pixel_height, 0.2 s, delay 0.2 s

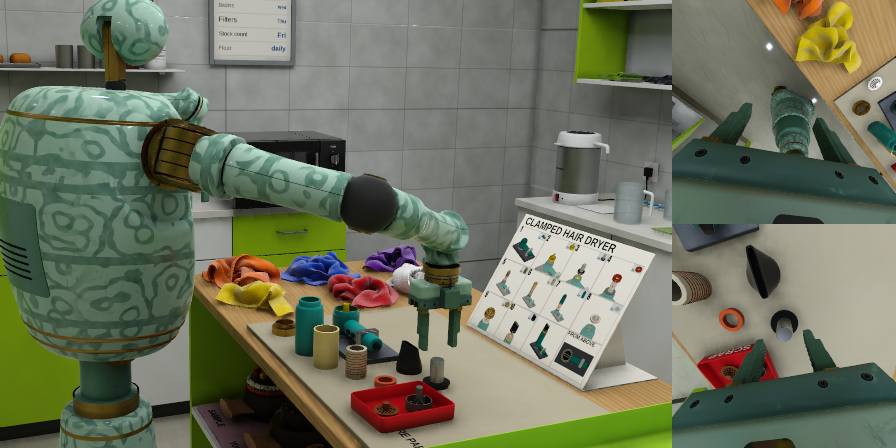R 208 547 1539, 0 100 -1, 92 1 39, 52. L -342 360 2016, -1 100 -1, 85 0 -53, 86. Base. Camera 647, 1 21 98, 100 -3 0

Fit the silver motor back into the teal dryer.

R437345091500500500500 L189194287 B500500500
